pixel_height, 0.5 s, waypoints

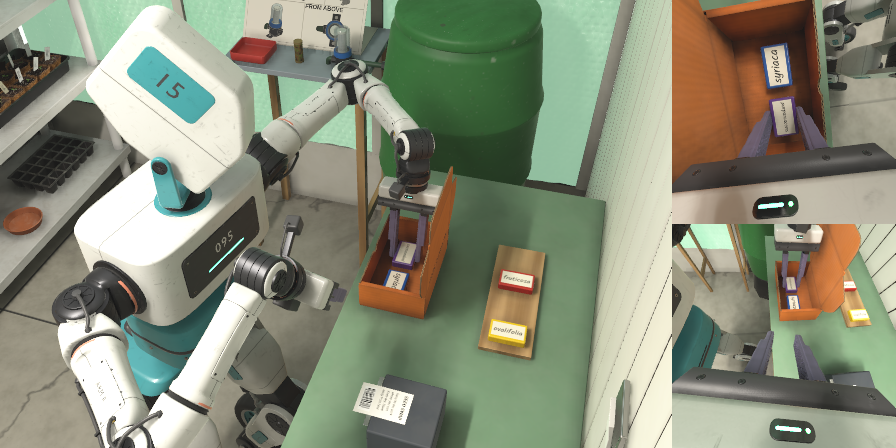R -54 926 838, 34 77 55, 85 0 -52, 38. L 106 1080 1080, -6 98 -18, -95 0 32, 45. Base. Camera 1105, -3 68 74, 100 4 0

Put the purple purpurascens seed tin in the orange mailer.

R327289178 L405252021500500500514
